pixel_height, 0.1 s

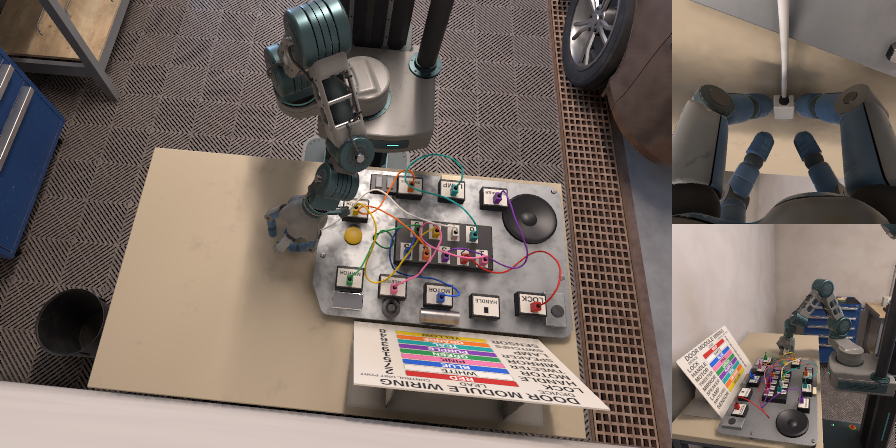R -115 1046 386, -47 87 -14, -39 -35 -85, 37, tips 0 -28 158, 28 0 158, 0 28 158, -28 0 157. Base. Camera 1074, 1 93 38, 100 -1 0

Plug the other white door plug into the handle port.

R284238026500500500478t500512500i488500500m500488500r512500500 B500500500
